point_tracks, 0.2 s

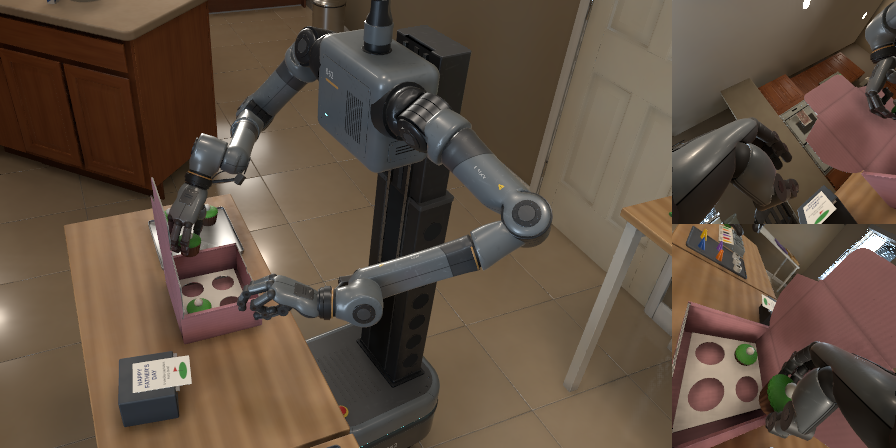R -352 41 1556, -17 78 61, -34 53 -78, 48, tips 17 15 124, 26 79 125, 6 79 124, -13 41 62. L -164 165 1278, -80 47 37, 60 66 46, 24, tips 17 -27 123, 25 -67 125, 6 -67 125, -13 -40 67. Base. Camera 1129, 5 -80 -60
0: (190.0, 200.3, 1.483)
1: (195.5, 232.6, 1.582)
2: (180.9, 248.1, 1.530)
3: (0.017, 0.015, 0.124)
4: (0.026, 0.079, 0.125)
5: (0.006, 0.079, 0.124)
6: (-0.013, 0.041, 0.062)
10: (299.4, 280.1, 1.234)
11: (259.2, 313.5, 1.288)
12: (244.5, 300.2, 1.268)
13: (0.017, -0.027, 0.123)
14: (0.025, -0.067, 0.125)
15: (0.006, -0.067, 0.125)
16: (-0.013, -0.040, 0.067)
base: (0.000, 0.000, 0.000)

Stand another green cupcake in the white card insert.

0: (193.0, 214.4, 1.467)
1: (196.8, 248.0, 1.559)
2: (185.4, 260.6, 1.518)
3: (0.017, 0.018, 0.123)
4: (0.027, 0.078, 0.124)
5: (0.006, 0.077, 0.124)
10: (299.5, 280.1, 1.234)
11: (259.3, 313.5, 1.288)
12: (244.5, 300.1, 1.268)
13: (0.017, -0.026, 0.123)
15: (0.006, -0.067, 0.124)
